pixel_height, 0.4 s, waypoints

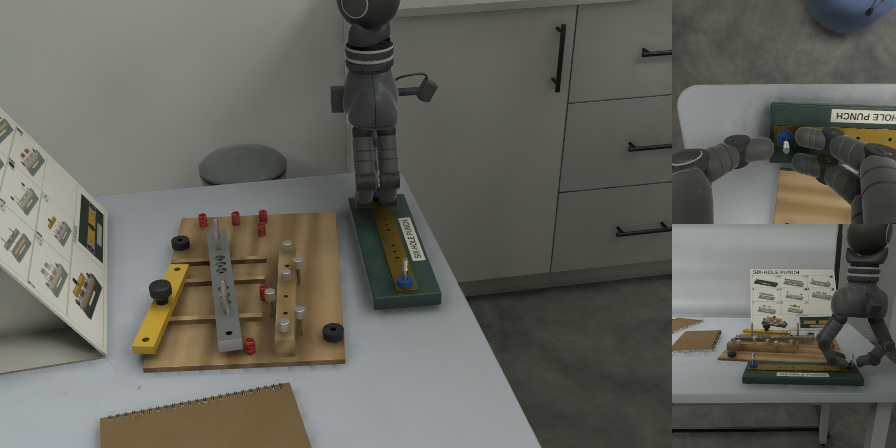R 32 524 1032, 0 100 -2, 8 -2 -100, 20, tips 0 -22 158, 15 21 160, -15 19 159. Camera 553, -2 48 88, 100 3 0

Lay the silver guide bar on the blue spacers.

R360177062500500500499t500500501i500500500m500501500
